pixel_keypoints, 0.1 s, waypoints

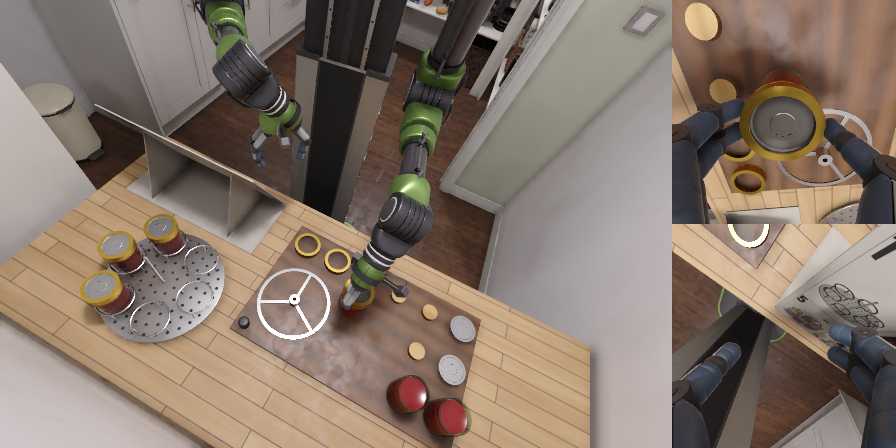R -134 -162 767, -15 54 83, -95 16 -28, 77, tips 0 -48 146, 12 46 146, -12 46 147. L 52 154 725, -13 54 83, -63 61 -49, 65, tips 0 41 145, 12 -41 147, -12 -41 147. Base. Camera 800, 15 -54 -83

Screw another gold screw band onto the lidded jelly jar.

R444338500465395501422402499t500500500i500500500m500500500 L530559524512611524525575517t500487499i500511499m500510499 B501500500
